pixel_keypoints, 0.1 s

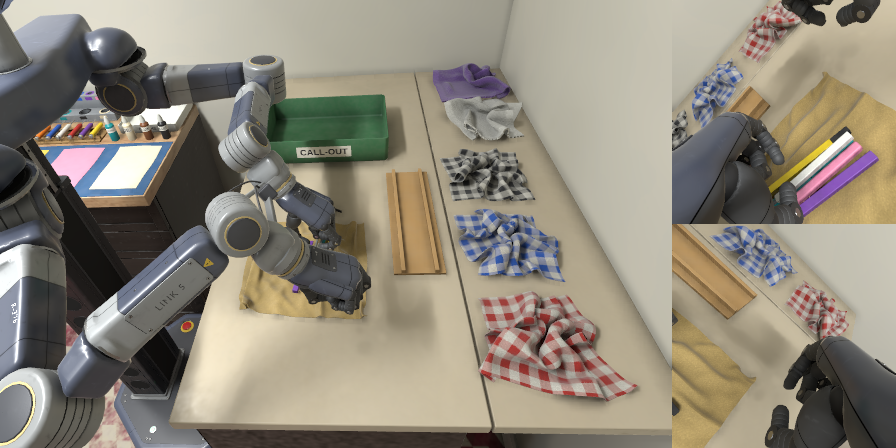R 3 124 669, 7 71 70, 99 -12 2, 9, tips 18 30 106, 18 64 108, 6 43 74, -10 40 66, -22 39 60. L -40 47 817, 7 72 69, -95 -17 27, 10, tips 18 -29 107, 18 -65 108, 7 -43 74, -10 -40 66, -21 -39 59. Base. Camera 641, -7 -72 -70

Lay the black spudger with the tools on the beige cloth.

R495539500491614500510611500t500500500i500500500m500500500r500500500l500500500 L472452513471518515487525509t500499500i500500500m500500500r500500500l500500500
